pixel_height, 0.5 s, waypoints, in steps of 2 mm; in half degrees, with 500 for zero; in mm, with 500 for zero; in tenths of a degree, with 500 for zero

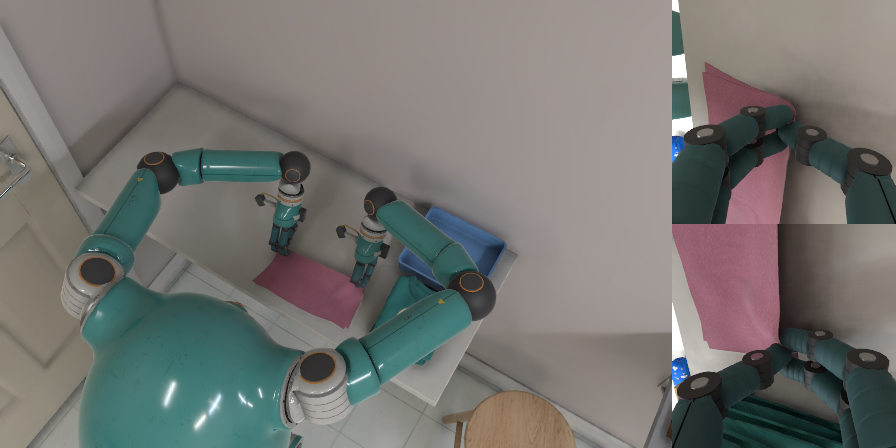R 61 1450 708, -17 92 -34, 41 38 83, 0, tips 0 -4 142, 12 5 145, -12 3 143. L -120 1450 797, -15 92 -36, 40 39 83, 0, tips 0 4 142, 12 -2 144, -12 -4 145. Base. Camera 2280, 0 86 51, 100 -1 0

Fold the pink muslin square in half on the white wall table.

R362268415501481499500t500523484i500479489m500484491 L281246415501481500500t500476484i500517490m500522487
